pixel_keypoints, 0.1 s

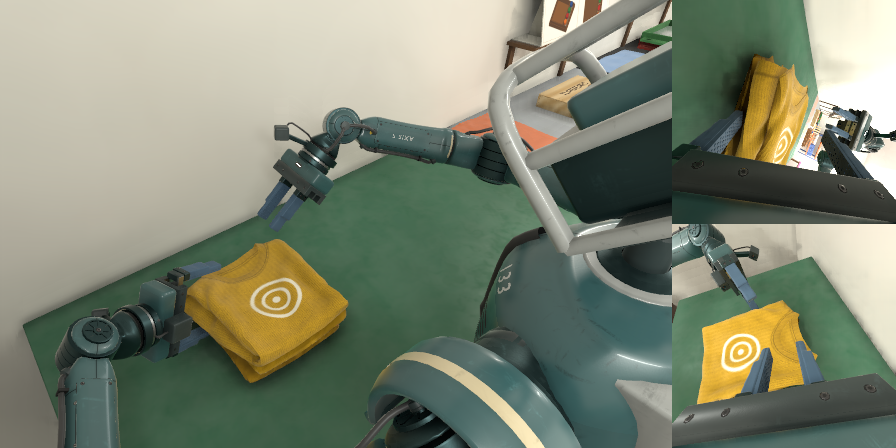R -118 -11 820, -61 79 7, -57 -50 65, 34. L -214 126 748, 46 -14 88, 21 -94 -26, 110. Base. Camera 638, -1 -79 -62

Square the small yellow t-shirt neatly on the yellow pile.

R474411500 L313648504377555502367664504
